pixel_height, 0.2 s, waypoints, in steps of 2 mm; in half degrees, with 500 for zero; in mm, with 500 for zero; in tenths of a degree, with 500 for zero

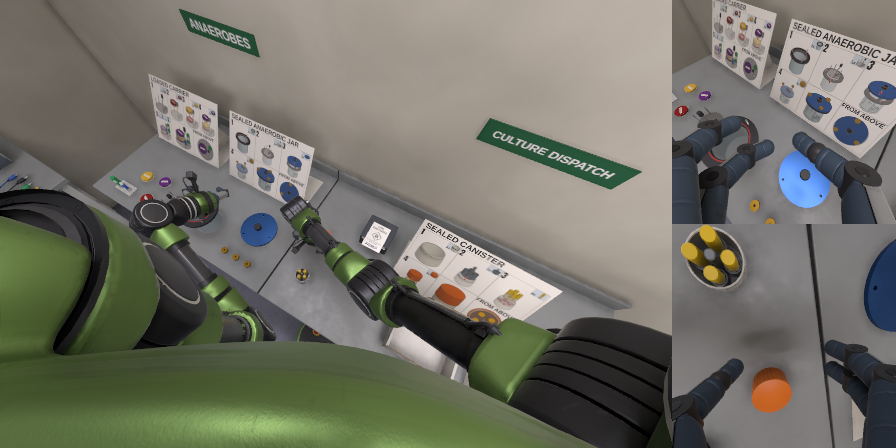R -106 883 357, -18 97 13, -78 -22 58, 80, tips 0 -49 145, 12 48 147, -12 48 147. L -386 641 437, -16 62 77, 99 10 13, 33, tips 0 17 145, 12 -49 146, -12 -16 147. Base. Camera 1789, 0 89 45, 100 0 0

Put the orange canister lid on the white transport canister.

R311241452504440491499t500500501i500500500m500500500 L212189574500500500499t500499501i500500500m500501500 B500500500
